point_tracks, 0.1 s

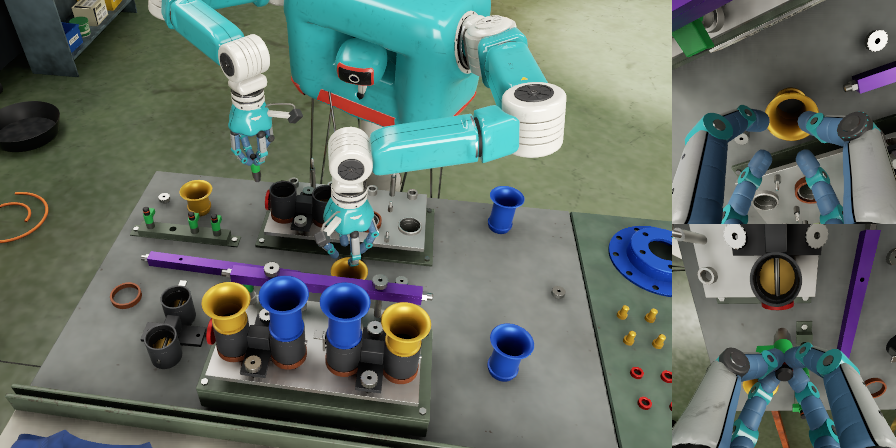R -162 -132 1169, -1 73 69, -81 40 -44, 6, tips 0 -9 122, 9 0 122, 0 11 123, -11 0 123. L 22 47 1065, 0 72 70, -97 17 -18, 34, tips 0 24 123, 25 0 123, 0 -24 123, -24 0 123. Base. Camera 916, 0 -72 -69
0: (247.9, 104.0, 1.087)
1: (258.8, 154.1, 1.175)
2: (247.5, 158.7, 1.163)
3: (0.000, -0.009, 0.122)
4: (0.009, 0.000, 0.122)
5: (0.000, 0.011, 0.123)
6: (-0.011, 0.000, 0.123)
10: (348.1, 199.6, 0.982)
11: (332.6, 251.8, 1.060)
12: (361.5, 246.3, 1.070)
13: (0.000, 0.024, 0.123)
14: (0.025, 0.000, 0.123)
15: (0.000, -0.024, 0.123)
16: (-0.024, 0.000, 0.123)
base: (0.000, 0.000, 0.000)

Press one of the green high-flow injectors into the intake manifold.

0: (276.1, 97.5, 1.099)
1: (283.9, 148.0, 1.186)
2: (275.4, 151.5, 1.177)
3: (0.000, 0.023, 0.093)
4: (-0.031, 0.000, 0.075)
5: (0.000, -0.033, 0.072)
6: (0.032, 0.000, 0.073)
10: (348.1, 199.6, 0.982)
11: (332.5, 251.9, 1.060)
12: (361.5, 246.4, 1.070)
15: (0.000, -0.023, 0.122)
